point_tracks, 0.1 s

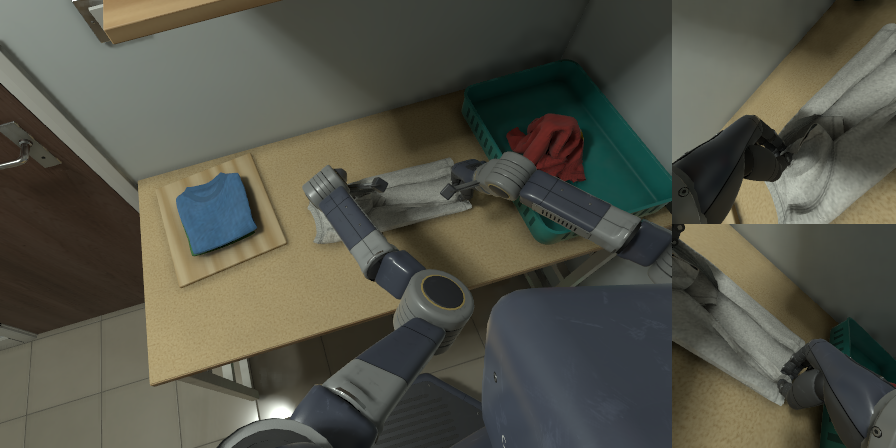R 294 -64 971, 11 53 84, -24 -81 54, 0, tips 14 46 121, 17 59 125, 4 55 124, -12 52 121, -28 53 109. L 12 -50 987, 9 53 84, 4 84 -54, 0, tips 18 -49 121, 16 -62 126, 3 -52 124, -13 -51 121, -28 -53 109. Base. Camera 1687, -9 -46 -88
0: (467.0, 163.0, 0.870)
1: (460.7, 199.3, 0.965)
2: (457.3, 192.8, 0.976)
3: (0.014, 0.046, 0.121)
4: (0.017, 0.059, 0.125)
5: (0.004, 0.055, 0.124)
6: (-0.012, 0.052, 0.121)
7: (-0.028, 0.053, 0.109)
10: (335.5, 170.0, 0.886)
11: (340.3, 205.4, 0.982)
12: (339.9, 198.7, 0.993)
13: (0.018, -0.049, 0.121)
14: (0.016, -0.062, 0.126)
15: (0.003, -0.052, 0.124)
16: (-0.013, -0.051, 0.121)
17: (-0.028, -0.053, 0.109)
base: (0.000, 0.000, 0.000)

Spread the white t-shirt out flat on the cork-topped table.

0: (467.2, 163.6, 0.870)
1: (460.9, 199.8, 0.966)
2: (457.4, 193.3, 0.977)
3: (0.019, 0.070, 0.107)
4: (0.019, 0.037, 0.116)
5: (0.004, 0.048, 0.121)
10: (335.3, 172.3, 0.886)
11: (340.1, 207.6, 0.981)
12: (339.8, 200.8, 0.992)
13: (0.020, -0.073, 0.106)
14: (0.020, -0.036, 0.116)
15: (0.004, -0.046, 0.121)
17: (-0.027, -0.053, 0.109)
